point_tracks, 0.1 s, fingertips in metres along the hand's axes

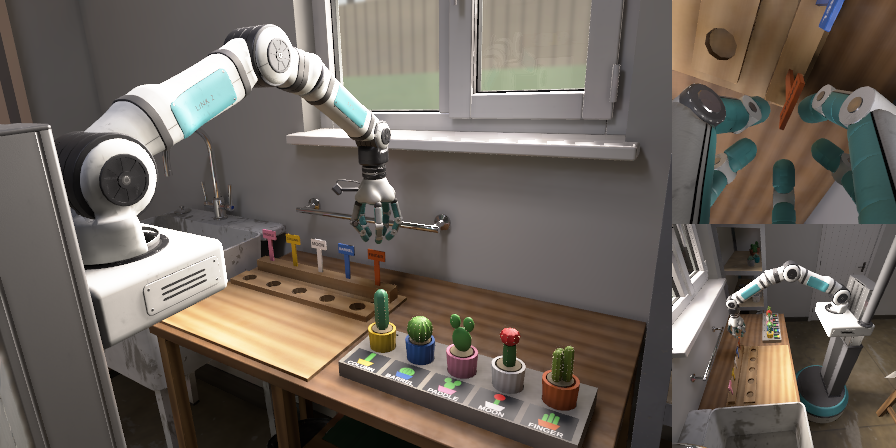R 104 26 1284, 6 95 30, 93 -17 32, 44, tips 0 -30 147, 29 -9 147, 18 24 146, -17 24 147, -29 -9 147. Base. Camera 1383, -7 -95 -31
0: (373.8, 187.6, 1.247)
1: (364.4, 235.3, 1.274)
2: (386.9, 231.0, 1.294)
3 thumb: (0.000, -0.030, 0.147)
4 index: (0.029, -0.009, 0.147)
5 middle: (0.018, 0.024, 0.146)
6 ring: (-0.017, 0.024, 0.147)
7 little: (-0.029, -0.009, 0.147)
base: (0.000, 0.000, 0.000)

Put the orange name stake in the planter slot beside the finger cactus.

0: (374.1, 192.5, 1.262)
1: (364.6, 239.4, 1.290)
2: (387.4, 235.4, 1.308)
4 index: (0.028, -0.009, 0.147)
7 little: (-0.028, -0.009, 0.147)
